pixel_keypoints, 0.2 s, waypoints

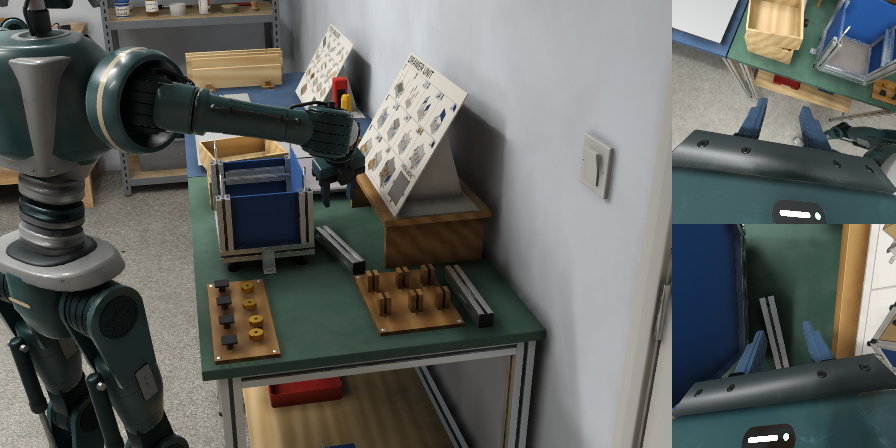R 5 -62 1844, -1 70 72, 90 -31 31, 51. L -607 -312 1933, 63 62 47, 27 39 -88, 46. Base. Camera 1641, -2 -91 -41

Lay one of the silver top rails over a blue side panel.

R503419485490484486518469485 L210252500249310500249301500 B500500500
